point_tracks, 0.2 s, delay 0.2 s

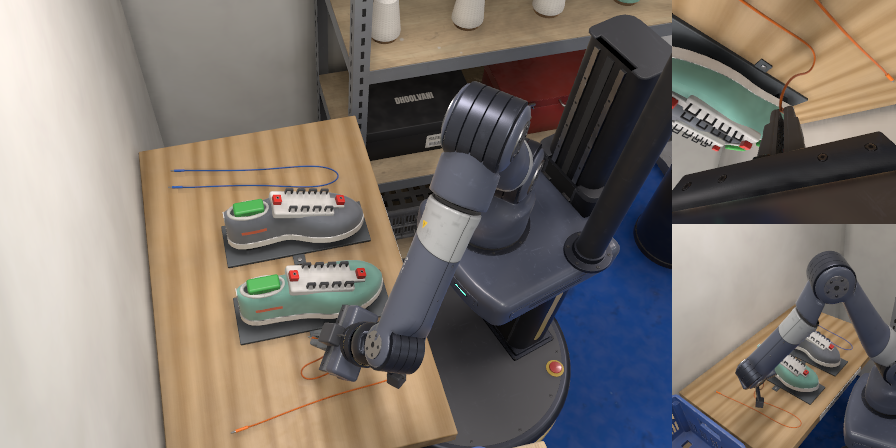R -27 196 1230, -50 8 86, -34 90 -29, 4. Base. Camera 1239, 0 -56 -83
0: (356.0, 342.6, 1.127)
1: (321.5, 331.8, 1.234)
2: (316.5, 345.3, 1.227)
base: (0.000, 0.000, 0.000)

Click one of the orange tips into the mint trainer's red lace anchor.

0: (342.0, 291.9, 1.128)
1: (346.5, 300.2, 1.245)
2: (341.4, 310.7, 1.240)
